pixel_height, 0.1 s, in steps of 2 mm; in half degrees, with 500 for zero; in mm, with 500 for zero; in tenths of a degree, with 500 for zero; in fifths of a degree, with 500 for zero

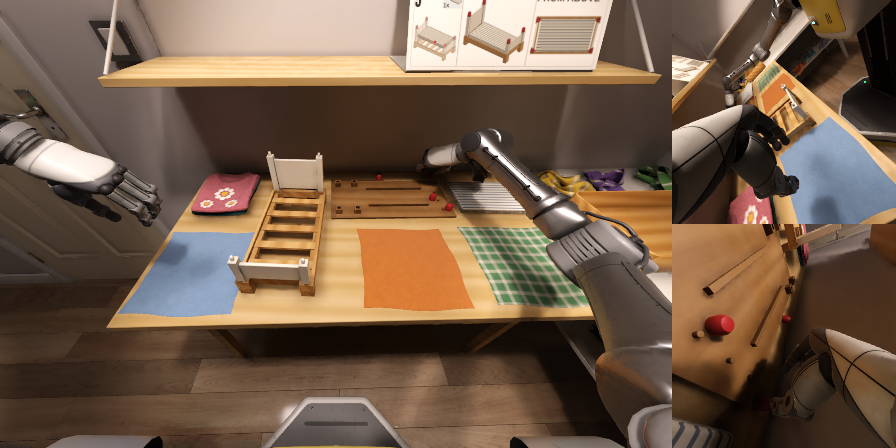R 341 445 716, 13 77 62, -98 0 21, 26, tips 14 22 134, 17 80 135, 7 47 80, -11 44 72. L -393 294 310, 0 99 14, -100 0 -1, 49, tips 13 -18 134, 25 -84 135, 6 -83 135, -11 -84 131. Base. Head 0 45. Camera 1276, 0 71 70, 100 0 0

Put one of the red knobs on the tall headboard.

R429170415500501500500t500500500i500500500m500500500r501500500 L129216491500500500499t500500500i500500500m500500500r500500500 B500500500
